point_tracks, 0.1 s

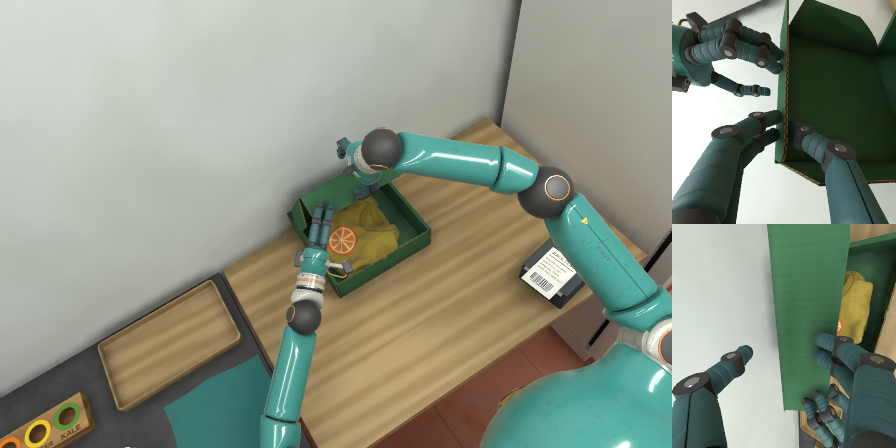R 34 -114 1135, -19 7 98, 49 87 3, 69, tips 0 -44 145, 12 42 146, -12 43 147. L -25 -28 1140, 17 -94 28, -5 28 96, 2, tips 0 9 146, 12 -10 147, -12 -11 147. Base. Camera 1189, -15 -54 -83
0: (364.3, 160.5, 1.018)
1: (340.8, 153.1, 1.134)
2: (360.5, 188.6, 1.136)
3: (0.000, -0.044, 0.145)
4: (0.012, 0.042, 0.146)
5: (-0.012, 0.043, 0.147)
10: (313.4, 262.9, 1.106)
11: (323.4, 211.7, 1.151)
12: (323.7, 208.7, 1.129)
13: (0.000, 0.009, 0.146)
14: (0.012, -0.010, 0.147)
15: (-0.012, -0.011, 0.147)
base: (0.000, 0.000, 0.000)

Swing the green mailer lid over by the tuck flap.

0: (363.8, 160.5, 1.020)
1: (340.3, 152.9, 1.136)
2: (360.1, 188.7, 1.139)
10: (312.2, 264.0, 1.109)
11: (322.0, 213.7, 1.160)
12: (322.4, 209.0, 1.127)
13: (0.000, 0.017, 0.145)
14: (0.012, -0.017, 0.146)
15: (-0.012, -0.017, 0.146)
